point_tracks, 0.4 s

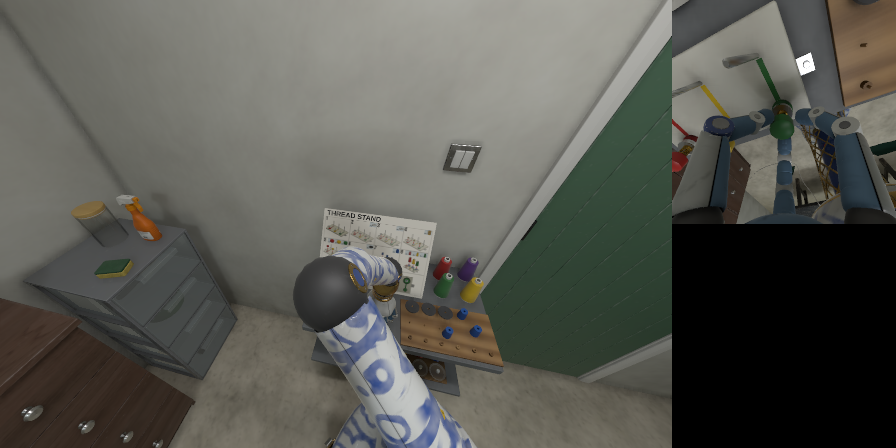R 135 316 746, 0 77 64, 43 58 -70, 30, tips 0 -22 145, 19 12 146, -20 13 146. Base. Camera 786, 0 -76 -65
0: (380.2, 298.1, 0.669)
1: (371.6, 311.6, 0.764)
2: (379.9, 324.7, 0.729)
3: (0.000, -0.022, 0.145)
4: (0.019, 0.012, 0.146)
5: (-0.020, 0.013, 0.146)
base: (0.000, 0.000, 0.000)

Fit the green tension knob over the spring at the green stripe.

0: (379.9, 298.3, 0.669)
1: (367.9, 316.2, 0.752)
2: (383.1, 319.9, 0.742)
3: (0.000, -0.021, 0.145)
4: (0.020, 0.013, 0.146)
